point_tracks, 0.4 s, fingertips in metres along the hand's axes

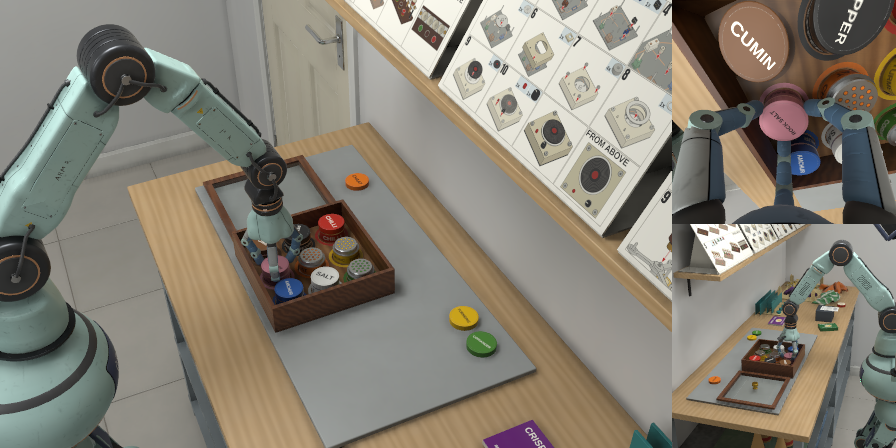R -125 82 1707, 5 77 64, 90 24 -35, 52, tips 0 -34 146, 30 16 146, -29 17 146. Base. Camera 2052, -5 -78 -62
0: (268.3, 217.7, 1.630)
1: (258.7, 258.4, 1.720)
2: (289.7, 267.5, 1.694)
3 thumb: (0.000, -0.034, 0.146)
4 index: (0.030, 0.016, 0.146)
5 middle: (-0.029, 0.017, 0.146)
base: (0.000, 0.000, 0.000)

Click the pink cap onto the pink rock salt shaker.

0: (270.0, 202.7, 1.620)
1: (258.5, 243.7, 1.712)
2: (293.7, 253.4, 1.684)
3 thumb: (0.000, -0.038, 0.146)
4 index: (0.034, 0.019, 0.146)
5 middle: (-0.033, 0.020, 0.146)
